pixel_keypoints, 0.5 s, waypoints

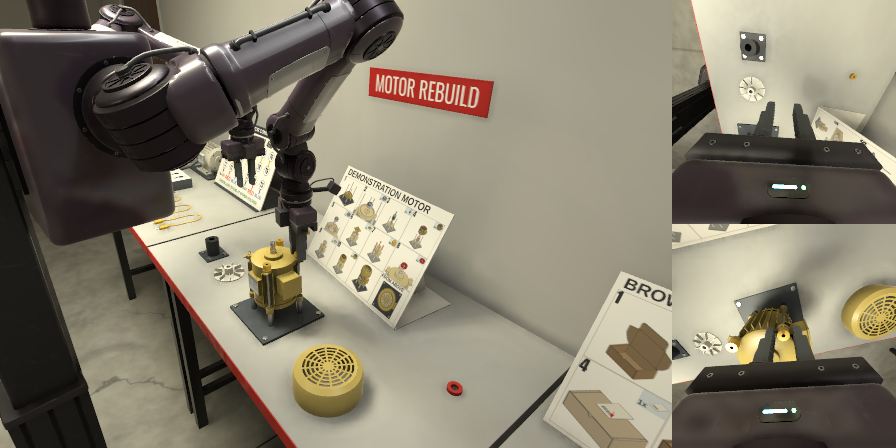R -86 63 920, -2 90 43, 47 39 -79, 26. L -256 -121 1151, -2 90 43, 78 -26 57, 26. Base. Camera 635, 2 -90 -43

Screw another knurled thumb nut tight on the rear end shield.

R460468500460538489462544510 L406373500 B500500500
